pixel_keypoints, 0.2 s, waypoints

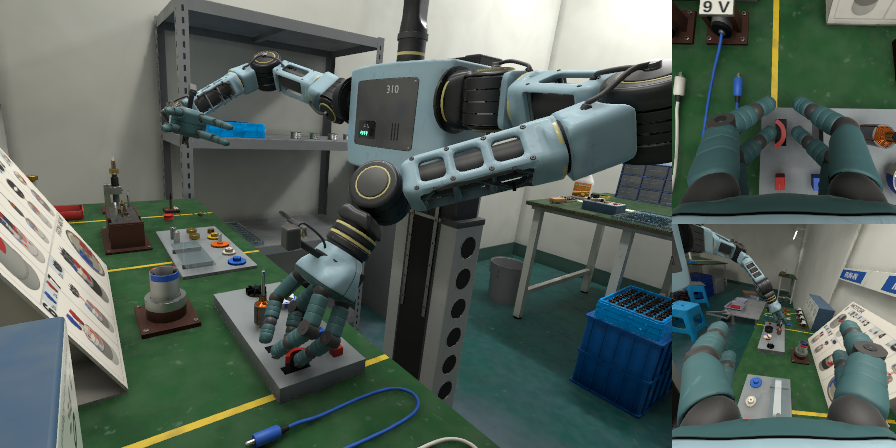R -309 -216 852, 53 32 -79, -81 -10 -58, 112, tips 19 -66 131, 19 66 131, -19 66 131, -19 -66 131. L -61 146 465, -54 84 -10, -55 -25 80, 16, tips 19 16 131, 19 -16 131, -19 -16 131, -19 16 131. Base. Camera 323, 6 -96 -26

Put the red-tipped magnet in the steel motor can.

R350346500390365500331343500 L502553500445669493454686508t500495500i500505500m500505500r500495500 B500500500
